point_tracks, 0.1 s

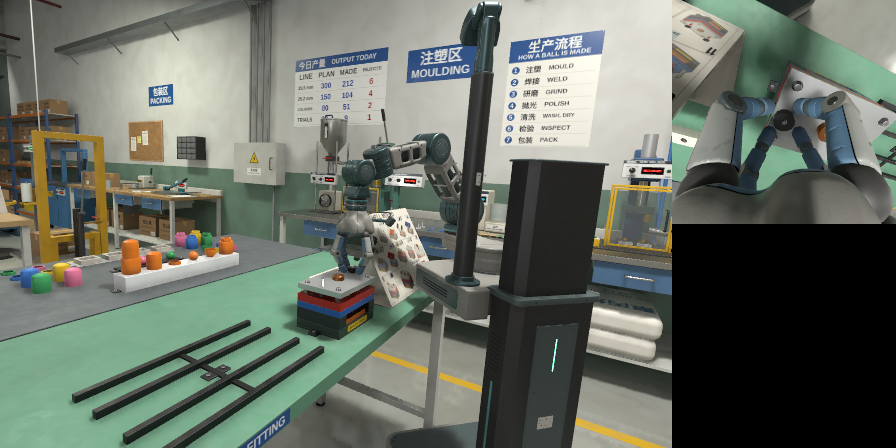R 48 118 1043, -5 99 14, -82 4 -57, 41, tips 0 -30 157, 29 0 157, 0 30 157, -29 0 157. Base. Camera 1207, 5 -99 -15
0: (354.4, 222.8, 1.026)
1: (360.4, 263.8, 1.060)
2: (343.3, 266.1, 1.026)
3: (0.000, -0.030, 0.157)
4: (0.029, 0.000, 0.157)
5: (0.000, 0.030, 0.157)
6: (-0.029, 0.000, 0.157)
base: (0.000, 0.000, 0.000)

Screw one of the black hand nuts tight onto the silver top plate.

0: (354.4, 222.9, 1.026)
1: (356.6, 262.9, 1.070)
2: (347.2, 267.3, 1.017)
4: (0.030, 0.000, 0.157)
